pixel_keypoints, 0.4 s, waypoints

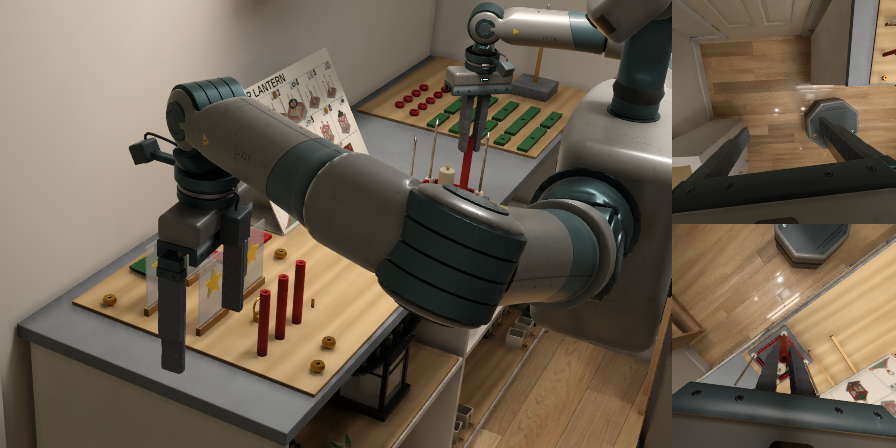R 275 -164 2218, -8 88 46, -95 8 -31, 17. L -148 118 1206, -8 88 47, 37 -41 83, 128. Base. Camera 1068, 8 -88 -47

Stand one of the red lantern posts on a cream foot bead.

R636331510634410509621411510 L371515500 B500500500
